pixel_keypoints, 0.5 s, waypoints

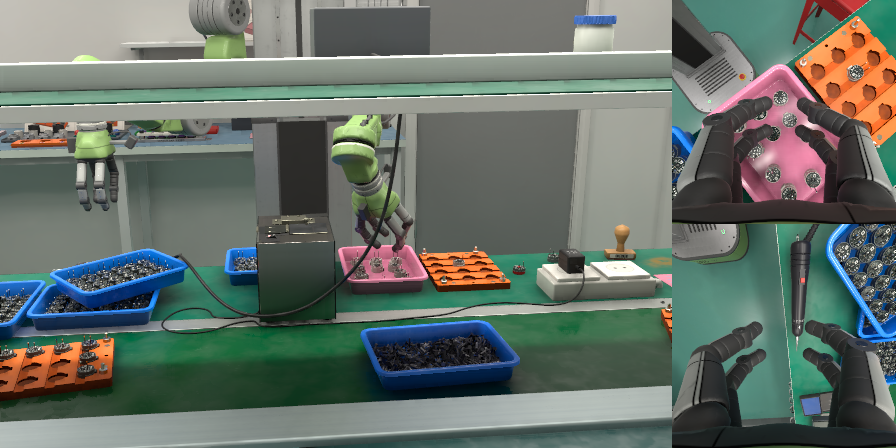R -495 -50 1547, 3 96 28, 1 28 -96, 47, tips 18 -31 146, 18 31 146, -18 31 146, -18 -31 146. L 112 31 1539, 32 70 64, 82 14 -55, 26, tips 18 21 146, 18 -21 147, -18 -22 146, -18 22 146. Base. Camera 525, -1 -96 -27

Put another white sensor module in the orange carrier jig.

R259379500271457502261469498t500499500i500500500m500500500r500499500 L526469501554532501532526503t500500500i500500500m500501500r500500500 B500500500
